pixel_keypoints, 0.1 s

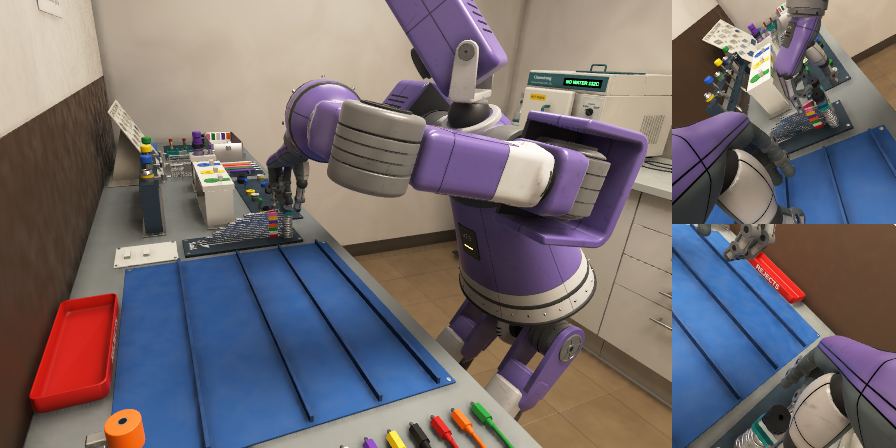R -126 -66 1095, -3 93 37, -74 23 -64, 53, tips 15 3 126, 20 92 127, 5 51 105, -10 41 66. L -93 -46 881, -3 93 37, 61 31 -73, 31, tips 15 -24 125, 24 -70 126, 7 -70 126, -10 -41 66. Base. Camera 462, 3 -93 -37

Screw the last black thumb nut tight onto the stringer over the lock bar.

R451391500465456505437465495t500485497i495514496m501493471r500500499 L455380500462470498448459503t500500500i500500500m500500500r500500500 B500500500
